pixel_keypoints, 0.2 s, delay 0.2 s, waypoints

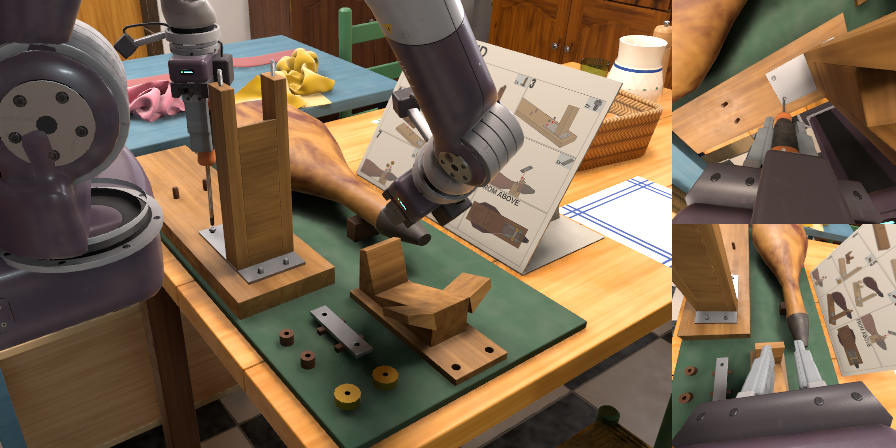R 88 -23 822, -19 23 95, 78 -55 29, 30. L -184 -121 926, 0 87 50, -6 50 -87, 30. Base. Camera 1310, -1 -87 -50

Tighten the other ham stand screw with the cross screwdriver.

R602428499554487499584455499 L360244504374374520365367487 B500500500
